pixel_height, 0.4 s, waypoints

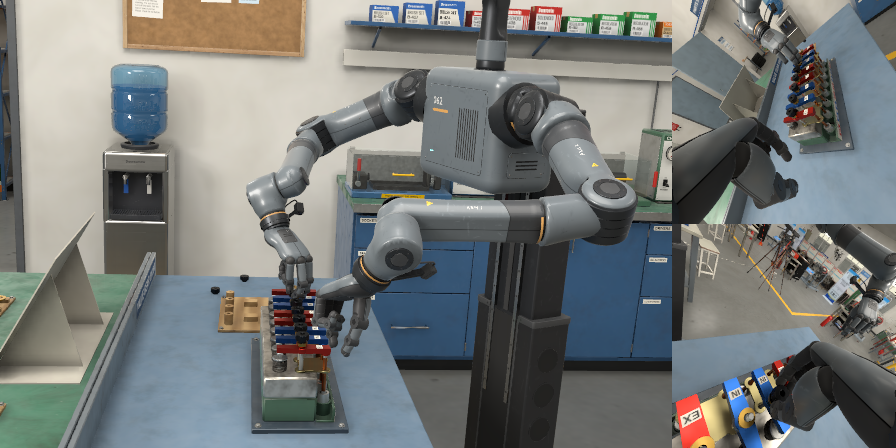R -61 538 1643, 0 100 1, 59 1 -80, 20, tips 17 28 123, 25 65 125, 6 64 125, -13 40 66. L 30 503 1262, -13 98 -11, 66 0 -75, 13, tips 16 -26 123, 25 -67 125, 6 -43 74, -13 -40 67. Base. Camera 719, 1 23 97, 100 -5 0

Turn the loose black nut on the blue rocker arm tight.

R295289180500589501483t501511497i499492498m500495498r500500495 L337341217500500500501t500500500i500500500m500500500r500500500 B500500500
